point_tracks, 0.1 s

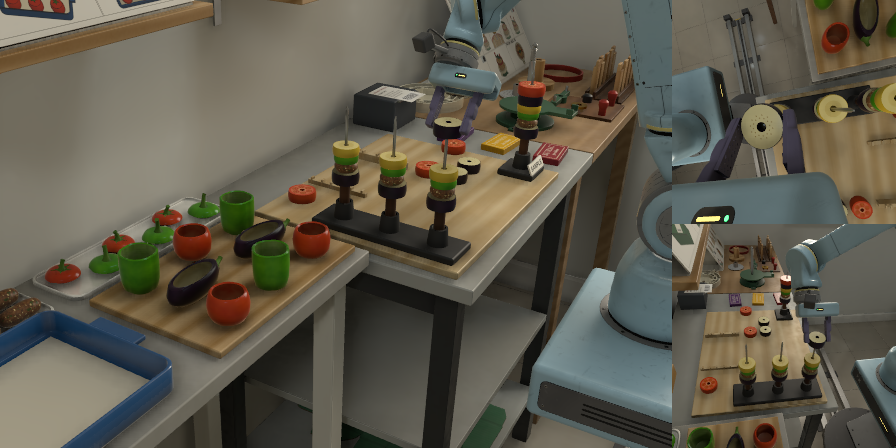R 153 -160 1232, -34 93 -12, -85 -25 47, 45. Camera 636, 2 -90 -45
0: (459.1, 48.6, 1.247)
1: (453.6, 123.1, 1.217)
2: (415.4, 115.3, 1.247)

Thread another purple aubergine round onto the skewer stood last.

0: (457.4, 66.8, 1.259)
1: (450.2, 140.7, 1.231)
2: (415.8, 133.2, 1.259)
